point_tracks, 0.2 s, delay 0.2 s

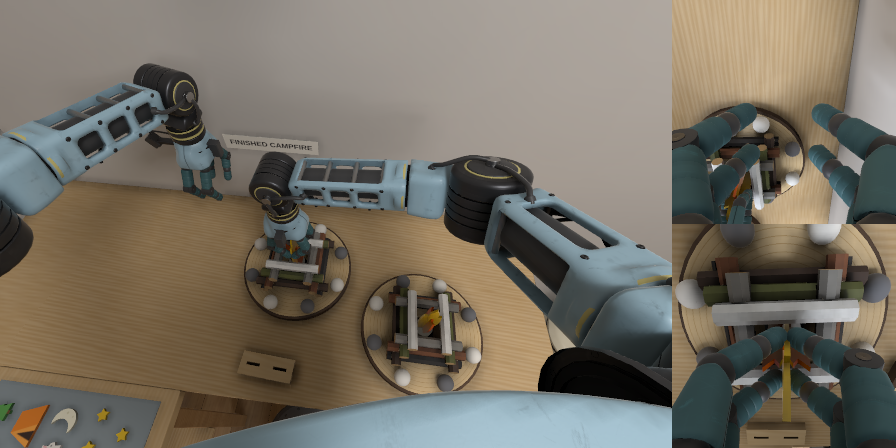R -94 50 674, 1 54 84, 99 11 -9, 0, tips 19 -5 131, 19 10 131, -19 8 130, -19 -7 131. L -261 -86 661, 0 55 84, 15 -83 54, 40, tips 19 28 131, 19 -28 131, -19 -28 131, -19 28 131. Base. Camera 1463, 0 -55 -84
0: (283.7, 214.8, 0.573)
1: (287.7, 245.1, 0.674)
2: (296.6, 246.2, 0.673)
3: (0.019, -0.005, 0.131)
4: (0.019, 0.010, 0.131)
5: (-0.019, 0.008, 0.130)
6: (-0.019, -0.007, 0.131)
10: (191.6, 139.7, 0.561)
11: (218.5, 172.7, 0.677)
12: (208.3, 193.7, 0.645)
13: (0.019, 0.028, 0.131)
14: (0.019, -0.028, 0.131)
15: (-0.019, -0.028, 0.131)
16: (-0.019, 0.028, 0.131)
base: (0.000, 0.000, 0.000)

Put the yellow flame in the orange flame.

0: (283.4, 215.5, 0.574)
1: (287.4, 245.9, 0.675)
2: (296.4, 246.5, 0.674)
3: (0.019, 0.007, 0.126)
4: (0.019, -0.009, 0.122)
5: (-0.019, -0.009, 0.121)
6: (-0.019, 0.009, 0.122)
10: (191.6, 139.7, 0.561)
11: (218.4, 172.7, 0.677)
12: (208.3, 193.6, 0.645)
